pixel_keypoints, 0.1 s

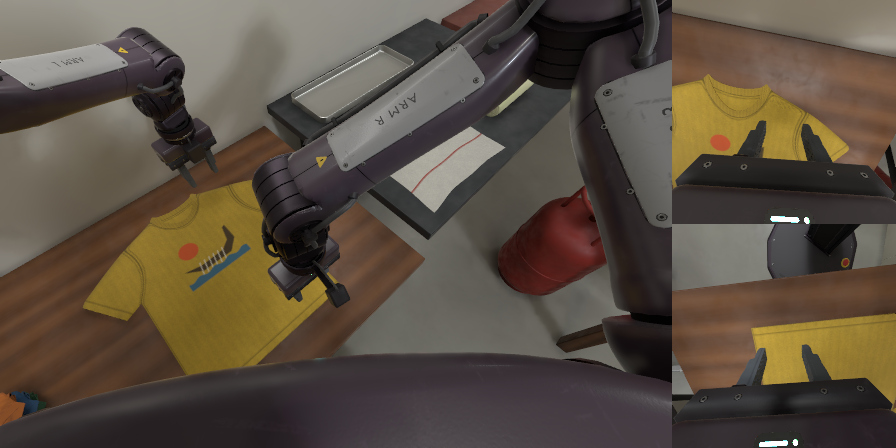R -49 114 568, 0 52 85, -74 58 -35, 50. L -315 -117 712, 0 53 85, 67 -63 39, 50. Base. Camera 631, 0 -52 -85

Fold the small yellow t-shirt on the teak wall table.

R465554512485575510457612510 L345369512380415509354438511
